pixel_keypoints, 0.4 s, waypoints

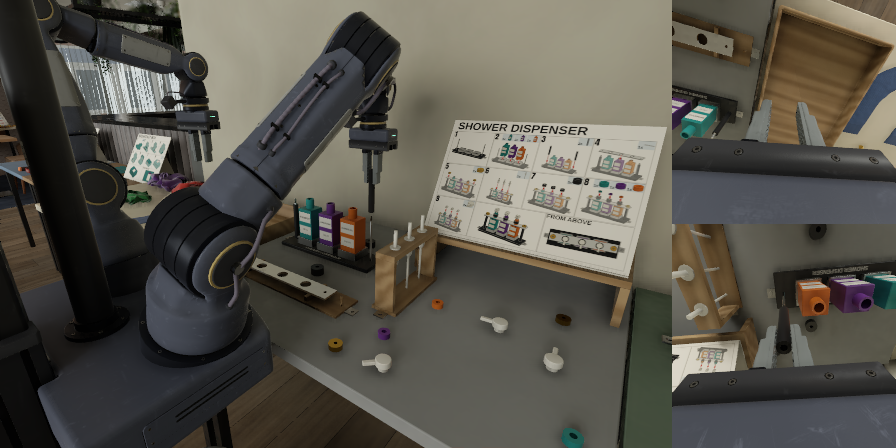R 89 -113 899, 2 94 34, -77 -20 60, 15. L -361 -182 985, 2 94 34, -88 -15 45, 29. Base. Camera 444, -2 -94 -35

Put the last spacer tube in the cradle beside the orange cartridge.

R536402529539473531530470525 L361330500 B500500500
